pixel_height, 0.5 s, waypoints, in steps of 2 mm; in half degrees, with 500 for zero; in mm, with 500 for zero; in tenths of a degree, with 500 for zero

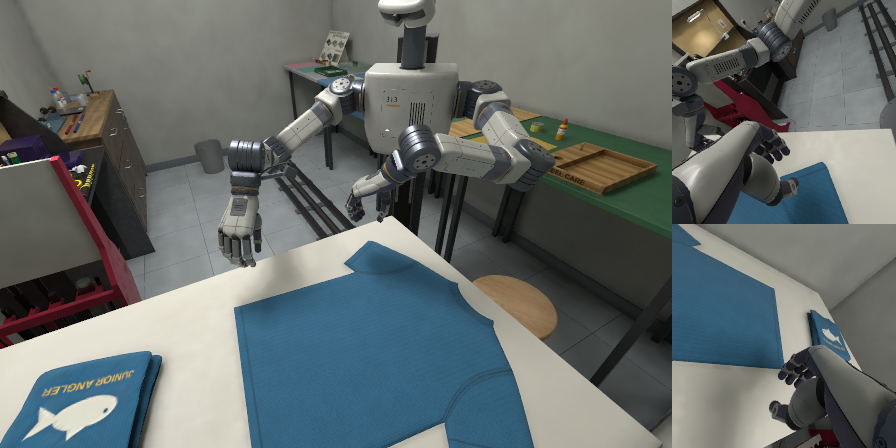R -211 477 558, 0 100 0, -17 0 -99, 32, tips 15 23 124, 21 70 125, 4 71 126, -12 72 122, -27 74 109. L 65 448 659, 0 100 0, 89 0 -46, 34, tips 15 -22 124, 21 -71 125, 4 -71 125, -12 -72 122, -27 -74 109. Base. Camera 1362, -3 58 81, 100 5 0

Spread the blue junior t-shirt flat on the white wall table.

R243297423499497500501t500501500i500500500m500500499r500500500l500500500 L372234422500522500499t500500499i500500500m500500500r500499500l500500500 B500500500
